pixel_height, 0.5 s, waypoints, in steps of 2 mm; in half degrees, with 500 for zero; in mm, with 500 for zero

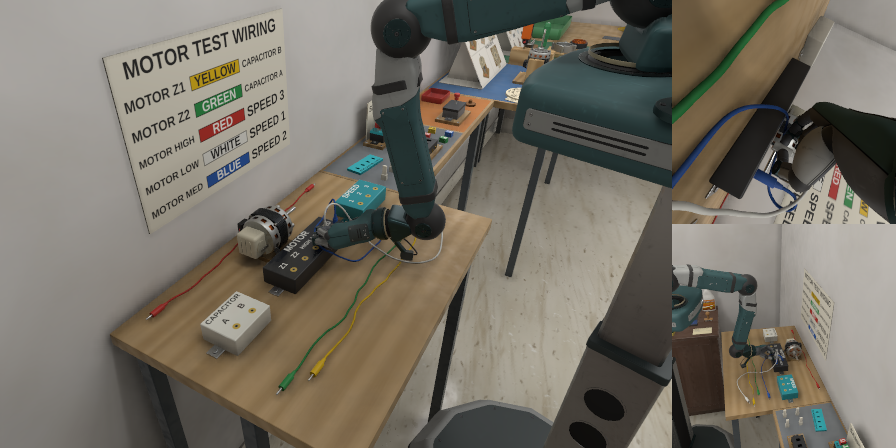R -27 595 857, -54 34 77, -82 -1 -57, 0, tips 16 36 106, 19 56 109, 7 45 63. Camera 1492, 0 56 83, 100 0 0

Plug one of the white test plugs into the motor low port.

R322229449500500499511t502492502i498508499m500499508
